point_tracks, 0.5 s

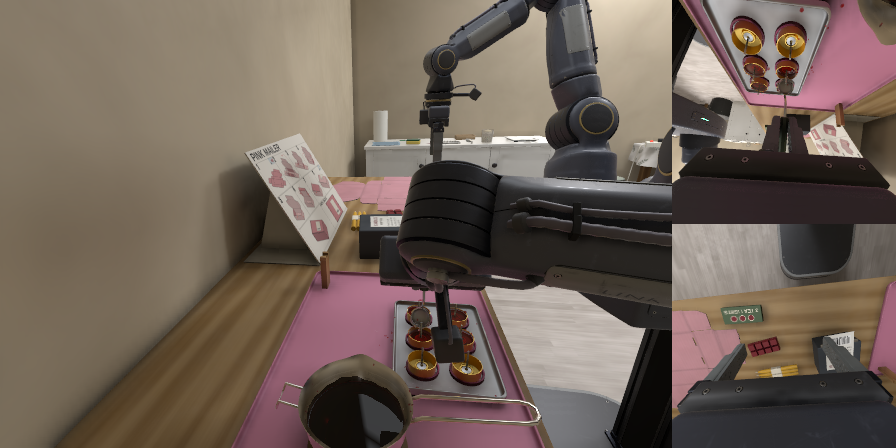R 265 -188 894, 5 94 35, -20 35 -92, 110. L 120 79 457, 16 37 92, -98 -2 18, 11. Base. Camera 361, -5 -94 -35
0: (437.0, 105.1, 0.853)
1: (432.6, 149.1, 0.954)
2: (436.3, 156.7, 0.835)
10: (432.9, 256.4, 0.347)
11: (411.8, 280.0, 0.459)
12: (435.0, 281.3, 0.454)
base: (0.000, 0.000, 0.000)

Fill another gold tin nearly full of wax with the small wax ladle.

0: (437.0, 105.1, 0.853)
1: (432.7, 149.2, 0.954)
2: (436.4, 156.7, 0.835)
10: (432.9, 256.4, 0.346)
11: (415.8, 280.3, 0.458)
12: (430.9, 281.1, 0.455)
